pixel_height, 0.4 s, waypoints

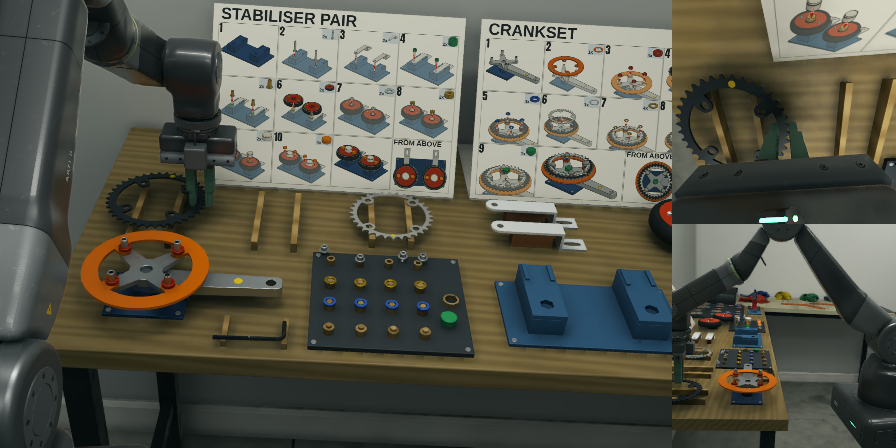R -174 709 1070, 0 100 0, 100 0 0, 13. Base. Camera 737, 3 57 82, 100 -5 0

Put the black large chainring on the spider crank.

R198175081500512500487 B500500500
